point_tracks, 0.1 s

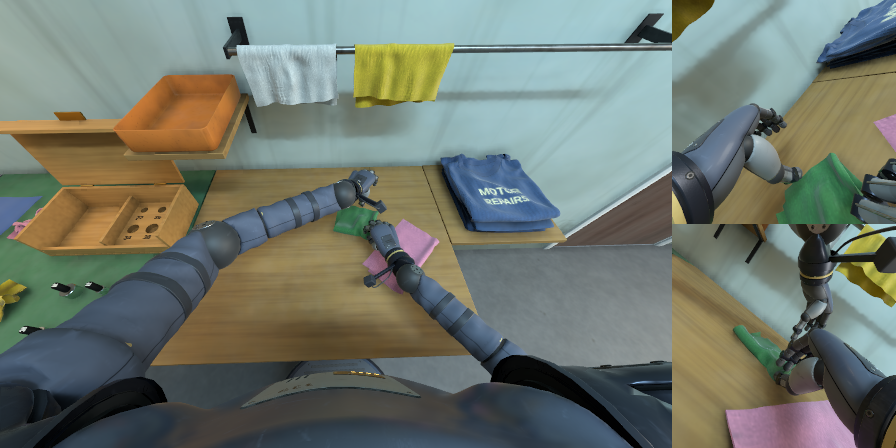R 109 36 752, -21 -4 98, -26 -96 -9, 7, tips 15 36 124, 21 58 125, 4 58 125, -12 58 122, -28 61 109. L 110 -107 773, 18 27 94, -45 88 -17, 70, tips 15 -4 125, 21 -89 126, 4 -89 125, -13 -91 122, -28 -91 108. Base. Head -3 54. Camera 1454, 0 -58 -81
0: (382.5, 237.2, 0.635)
1: (368.4, 237.6, 0.753)
2: (366.4, 229.8, 0.750)
3: (0.015, 0.036, 0.124)
4: (0.021, 0.058, 0.125)
5: (0.004, 0.058, 0.125)
6: (-0.012, 0.058, 0.122)
7: (-0.028, 0.061, 0.109)
10: (364.9, 175.6, 0.660)
11: (361.3, 203.3, 0.765)
12: (372.4, 181.1, 0.780)
13: (0.015, -0.004, 0.125)
14: (0.021, -0.089, 0.126)
15: (0.004, -0.089, 0.125)
16: (-0.013, -0.091, 0.122)
17: (-0.028, -0.091, 0.108)
base: (0.000, 0.000, 0.000)
head: (-0.049, 0.951)

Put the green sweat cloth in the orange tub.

0: (382.3, 237.8, 0.637)
1: (368.7, 239.8, 0.756)
2: (365.9, 229.0, 0.752)
3: (0.016, 0.026, 0.126)
5: (0.004, 0.058, 0.126)
6: (-0.012, 0.059, 0.122)
7: (-0.028, 0.060, 0.109)
10: (365.0, 175.7, 0.660)
11: (361.3, 203.4, 0.766)
12: (372.5, 181.1, 0.781)
13: (0.015, -0.005, 0.125)
14: (0.021, -0.088, 0.126)
15: (0.004, -0.090, 0.125)
16: (-0.013, -0.090, 0.122)
17: (-0.027, -0.092, 0.108)
head: (-0.048, 0.951)
